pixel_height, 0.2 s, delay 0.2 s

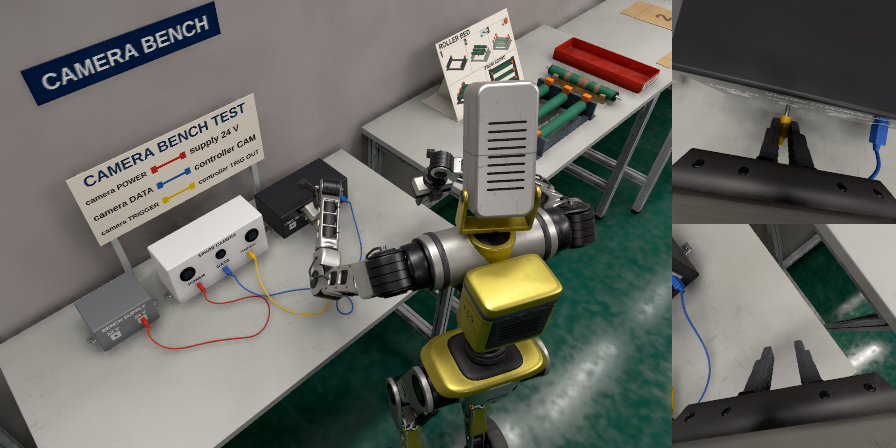R 231 1147 1198, -10 94 33, 96 0 29, 30. L -114 1233 1210, -27 91 32, 76 0 65, 13. Base. Camera 1281, -3 72 69, 100 4 0

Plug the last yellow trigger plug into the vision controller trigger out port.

R423199134 L311217048500500500487 B500500500
